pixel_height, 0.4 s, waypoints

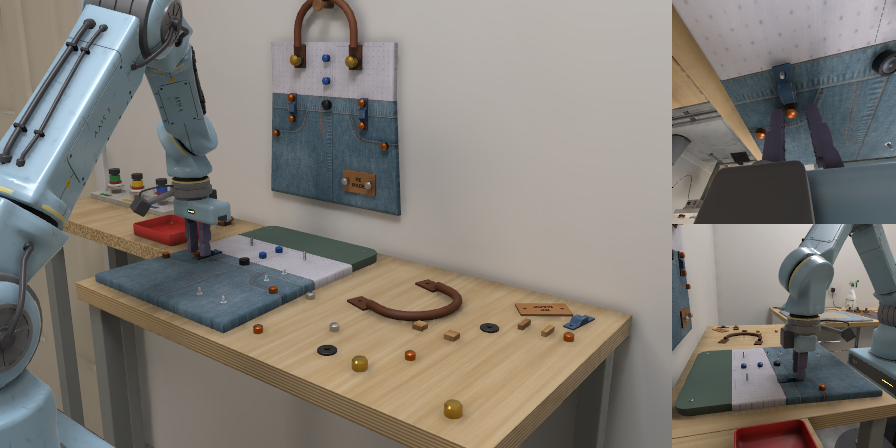R -247 355 1131, 0 100 0, 76 0 -65, 22. Camera 393, 0 27 96, 100 1 0

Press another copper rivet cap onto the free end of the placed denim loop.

R198233069500500500504
